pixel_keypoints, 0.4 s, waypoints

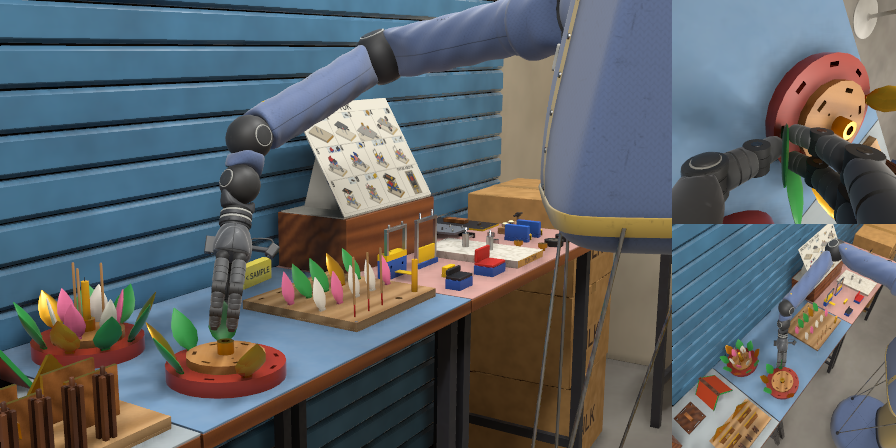R -199 171 1568, -7 93 -36, 14 -35 -93, 1, tips 0 -11 176, 15 13 178, -15 12 178. Base. Camera 503, -1 -98 -19

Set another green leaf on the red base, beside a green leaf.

R395549500388647503388641498t500495500i500505500m500505500
